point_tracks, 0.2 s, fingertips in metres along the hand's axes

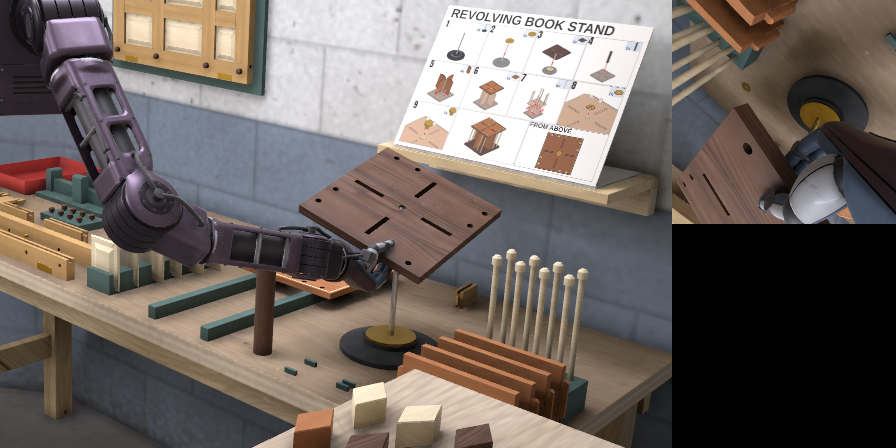R 85 47 1639, 59 -49 64, 14 85 51, 10, tips 16 24 104, 17 48 103, 4 45 103, -10 44 101, -23 52 91. Base. Camera 696, 6 -96 -27
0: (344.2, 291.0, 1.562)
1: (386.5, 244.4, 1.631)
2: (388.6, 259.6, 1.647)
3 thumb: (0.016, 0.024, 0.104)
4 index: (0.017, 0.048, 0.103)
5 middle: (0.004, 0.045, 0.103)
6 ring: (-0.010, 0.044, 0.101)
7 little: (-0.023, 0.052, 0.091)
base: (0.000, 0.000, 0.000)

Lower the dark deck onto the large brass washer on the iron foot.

0: (344.3, 282.1, 1.562)
1: (386.6, 239.3, 1.636)
2: (387.9, 249.7, 1.646)
3 thumb: (0.016, 0.054, 0.091)
4 index: (0.016, 0.036, 0.098)
5 middle: (0.004, 0.040, 0.100)
